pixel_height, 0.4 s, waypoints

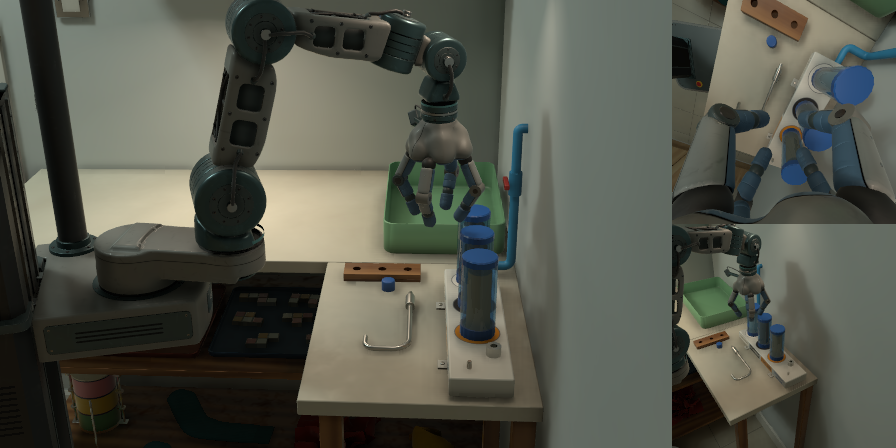R 156 593 1417, 1 100 0, 90 -1 -44, 57, tips 0 -39 157, 38 0 156, 0 37 157, -37 0 157. Base. Camera 812, -1 40 92, 100 3 0

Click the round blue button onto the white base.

R404207190501448501493t500504501i497500501m500497501r503500501 B500500500
